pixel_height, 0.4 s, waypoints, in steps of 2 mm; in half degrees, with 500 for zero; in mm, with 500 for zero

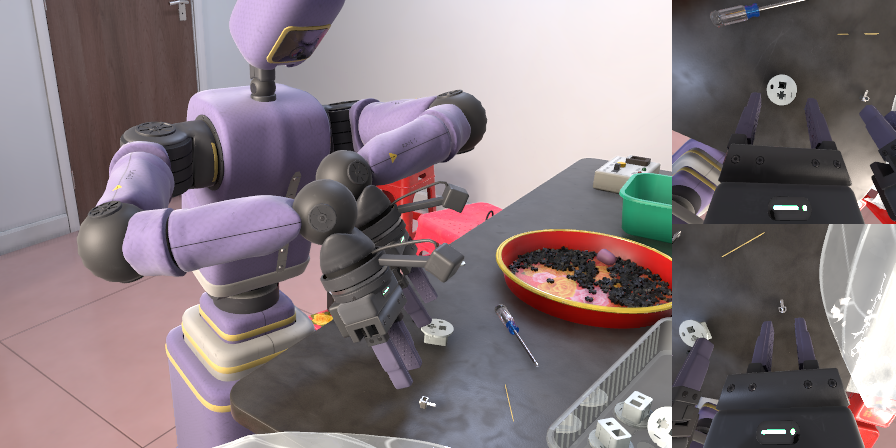R 73 368 522, 46 87 -19, -39 0 -92, 24. L 108 362 640, 54 83 -14, -26 0 -97, 50. Camera 1152, 0 38 93, 100 -1 0

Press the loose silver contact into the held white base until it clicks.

R405365392 L424302395500500500500
